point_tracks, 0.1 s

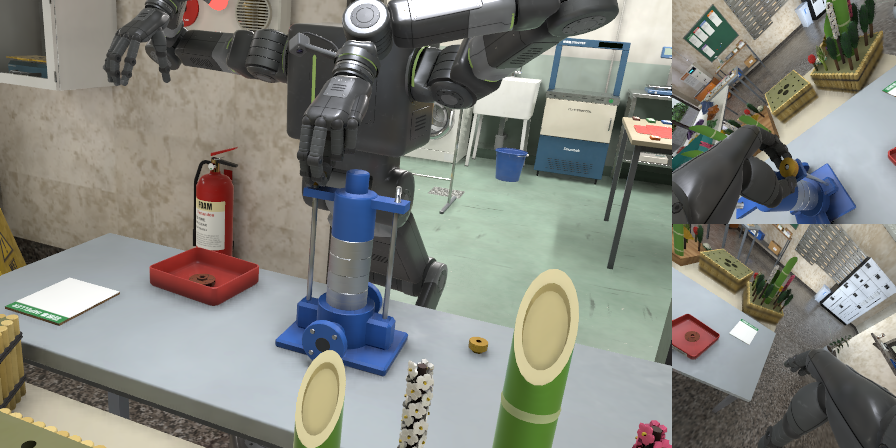R -386 -295 1218, -7 95 31, -50 24 -83, 96, tips 15 -12 123, 21 106 124, 4 106 125, -13 107 122, -28 104 102. L -21 -70 850, -7 95 31, 38 -27 88, 17, tips 16 -32 124, 23 -66 125, 6 -61 124, -10 -43 56, -22 -42 51. Base. Camera 455, 7 -95 -31
0: (142.4, 14.3, 1.181)
1: (165.0, 76.0, 1.267)
2: (121.2, 78.1, 1.170)
3: (0.015, -0.012, 0.123)
4: (0.021, 0.106, 0.124)
5: (0.004, 0.106, 0.125)
6: (-0.013, 0.107, 0.122)
7: (-0.028, 0.104, 0.102)
10: (325.6, 86.6, 0.812)
11: (325.2, 170.8, 0.866)
12: (314.5, 175.9, 0.833)
13: (0.016, -0.032, 0.124)
14: (0.023, -0.066, 0.125)
15: (0.006, -0.061, 0.124)
16: (-0.010, -0.043, 0.056)
17: (-0.022, -0.042, 0.051)
base: (0.000, 0.000, 0.000)

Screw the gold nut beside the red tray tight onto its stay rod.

0: (142.3, 14.3, 1.181)
1: (164.9, 76.0, 1.267)
2: (121.0, 78.0, 1.170)
10: (325.4, 87.1, 0.811)
11: (325.7, 173.2, 0.855)
12: (313.9, 174.9, 0.841)
13: (0.017, -0.049, 0.118)
14: (0.021, -0.053, 0.121)
15: (0.006, -0.058, 0.122)
17: (-0.021, -0.041, 0.051)
